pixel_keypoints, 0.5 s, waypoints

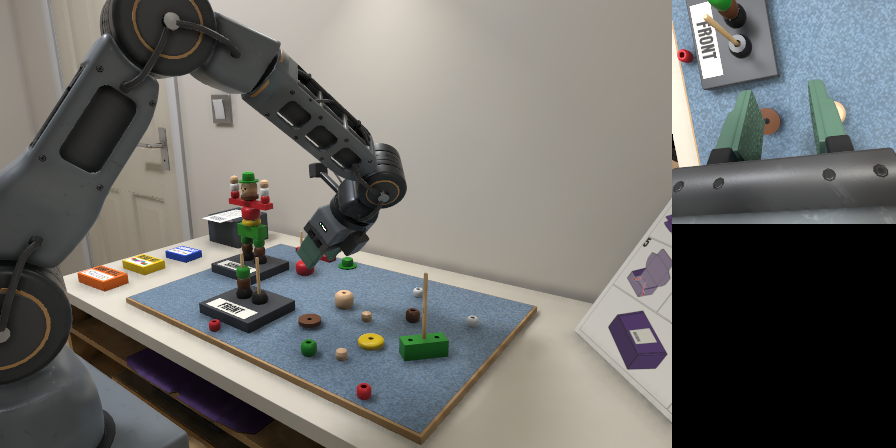R -30 47 798, -49 61 62, 65 -22 73, 40. Base. Camera 382, -2 -96 -26

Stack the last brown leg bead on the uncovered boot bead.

R616534482560605489581587487 B500500500
